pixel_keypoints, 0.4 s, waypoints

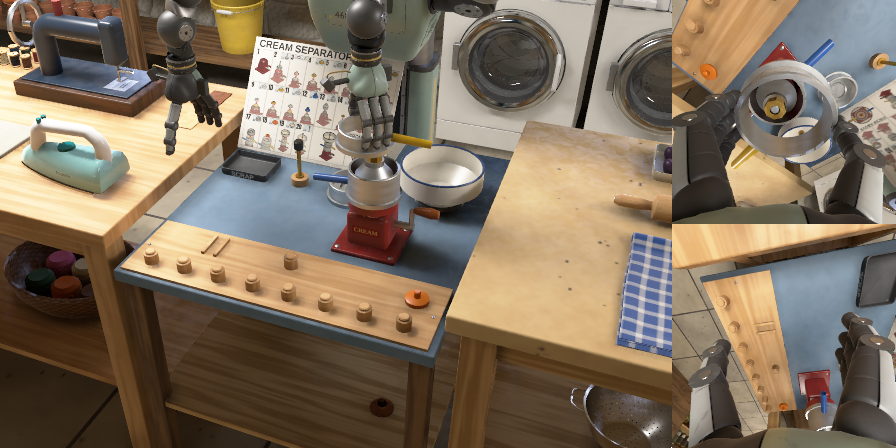R -314 -198 1625, 1 82 58, 45 -52 73, 126, tips 0 -74 145, 23 72 147, 0 72 147, -23 72 147. L 60 -196 1545, 1 82 57, -36 -53 77, 105, tips 0 64 145, 23 -54 147, 0 -59 146, -23 -54 147. Base. Camera 1010, -1 -82 -58

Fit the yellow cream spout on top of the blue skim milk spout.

R348286500t500500500i500500500m500500500r500500500 L539281497531345495545381500t500480502i500510500m500514501r500510500 B500500500
